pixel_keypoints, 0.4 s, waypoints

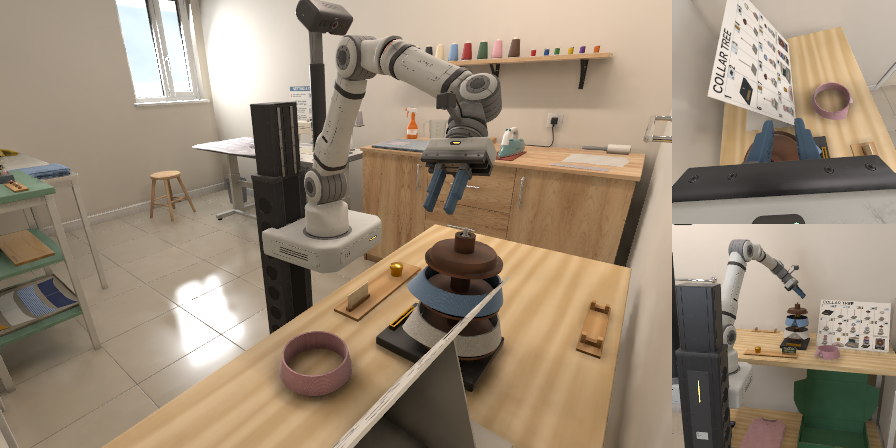R 172 -32 605, -40 87 -27, -73 -13 67, 26. Base. Camera 500, -3 -93 -36

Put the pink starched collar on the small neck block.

R575398416552497415534493434 B500500500
